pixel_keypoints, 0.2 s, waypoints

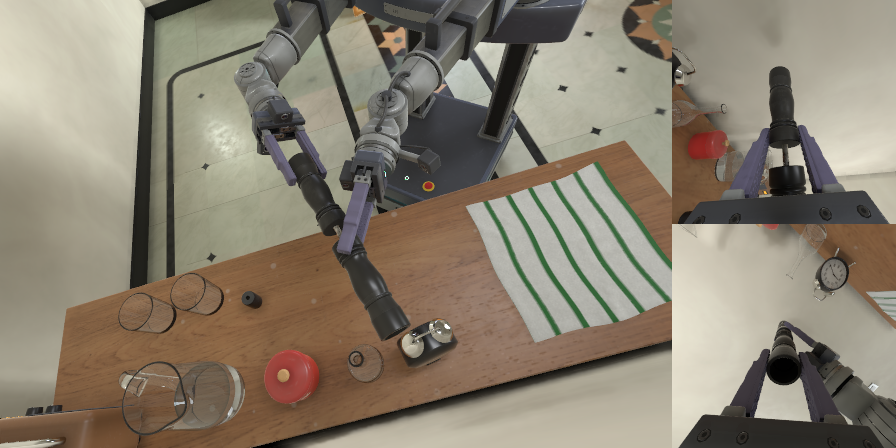R -47 -78 530, 44 77 -46, 87 -24 43, 41. L 18 36 461, -28 89 -36, -21 -42 -88, 40. Camera 723, -20 -42 -89

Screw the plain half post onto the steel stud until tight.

R441350500459439544479406453 L533427503508527511515547492
